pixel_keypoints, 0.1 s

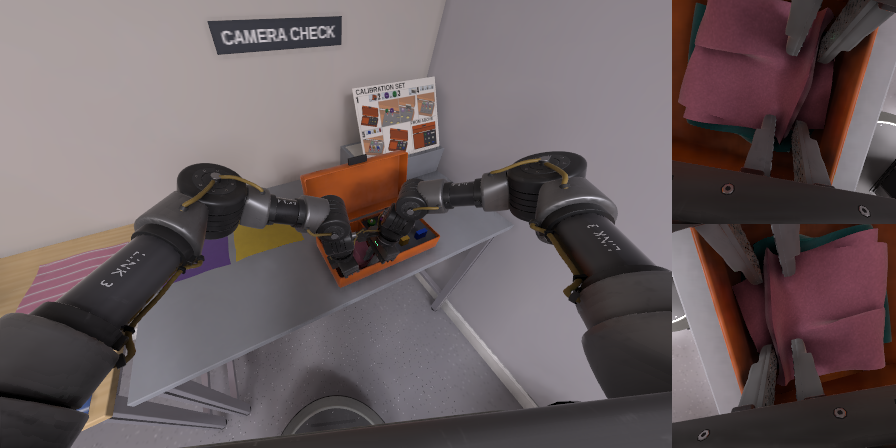R 112 123 754, -28 65 71, -41 -74 52, 17. L 37 143 734, 16 51 84, 42 74 -53, 18. Base. Head -5 46. Camera 661, 0 -69 -72

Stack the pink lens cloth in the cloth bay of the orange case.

R548520494536562491529544498 L505542495 B500500500
